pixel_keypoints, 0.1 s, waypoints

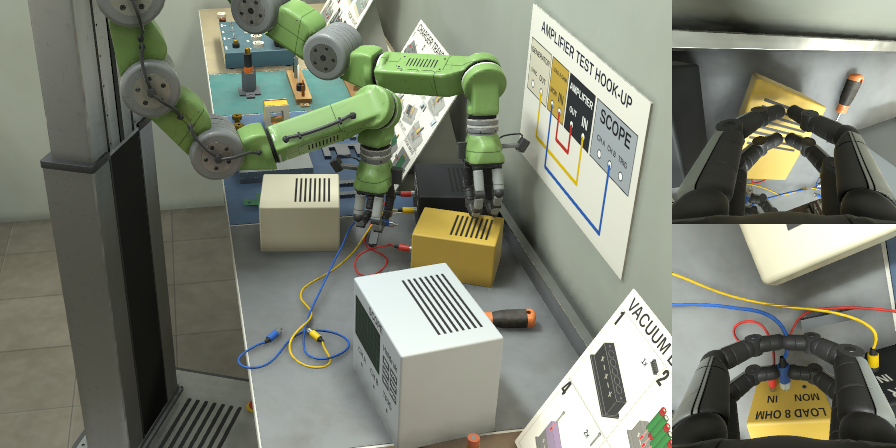R 76 4 1930, 0 87 50, 32 -47 82, 0, tips 19 -6 129, 18 4 129, -18 10 128, -18 -11 129. L 282 -26 1865, 4 98 22, 12 21 -97, 1, tips 18 11 144, 18 -7 145, -18 -8 144, -18 10 144. Base. Camera 1014, 0 -87 -49

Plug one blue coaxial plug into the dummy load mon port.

R547436517545516519549508518t500516487i500475480m500475483r500525481 L645386500646479501644477498t500475485i500534474m500535475r500465475 B500500500
